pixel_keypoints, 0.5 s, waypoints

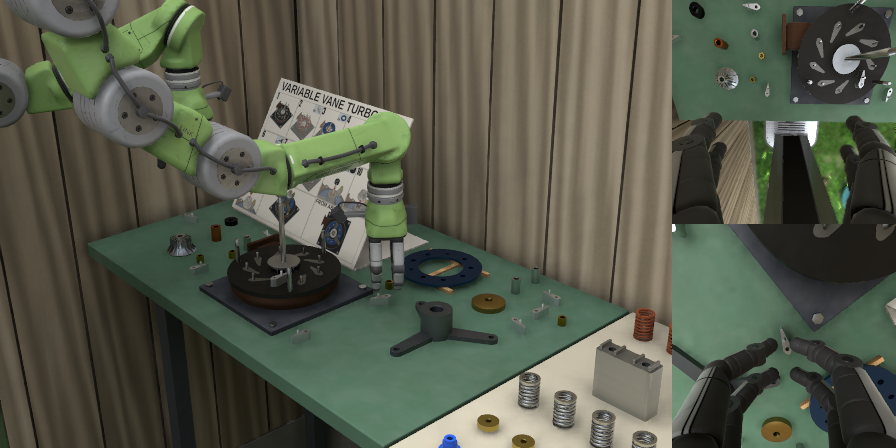R 87 94 1602, 3 92 40, -1 -40 92, 12, tips 18 -14 147, 18 14 147, -18 14 147, -18 -14 147. L -252 -95 1626, 3 92 40, 63 29 -72, 126, tips 18 74 147, 18 -74 147, -18 -74 147, -18 74 147. Base. Camera 773, -3 -92 -40

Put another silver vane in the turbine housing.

R549509508551612506548597509i500500500m500500500r500500500 L349318500 B500500500
